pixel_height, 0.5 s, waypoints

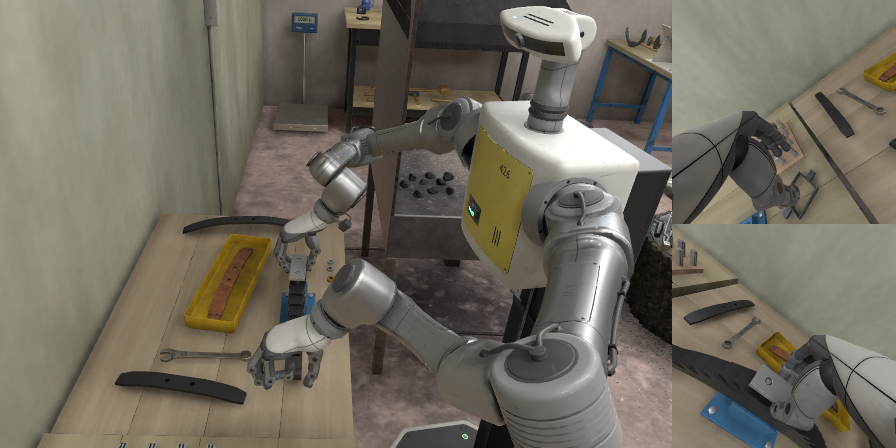R -54 781 1087, 0 100 0, -100 0 -3, 31, tips 15 26 134, 24 73 135, 7 73 135, -11 73 132. L -46 705 658, 0 100 0, 100 0 2, 50, tips 13 -17 134, 26 -84 135, 7 -84 135, -11 -44 72. Base. Camera 939, 3 52 86, 100 -5 0

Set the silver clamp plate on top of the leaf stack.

R297269148500500500485t503543481i499475491m499487495r499493498 L287377233500500500500t499501500i500499500m500499500r500500500 B500500501
